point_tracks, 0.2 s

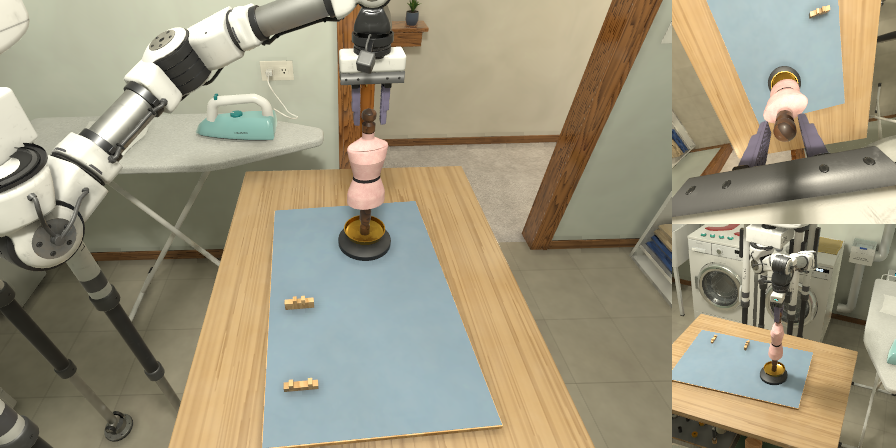R 65 -204 754, 2 75 66, -100 4 -1, 39. Base. Camera 680, -2 -76 -65
0: (371.1, 51.1, 0.675)
1: (384.2, 115.6, 0.755)
2: (353.4, 116.8, 0.754)
base: (0.000, 0.000, 0.000)

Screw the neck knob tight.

0: (371.1, 50.7, 0.675)
1: (380.7, 111.8, 0.767)
2: (356.3, 120.3, 0.742)
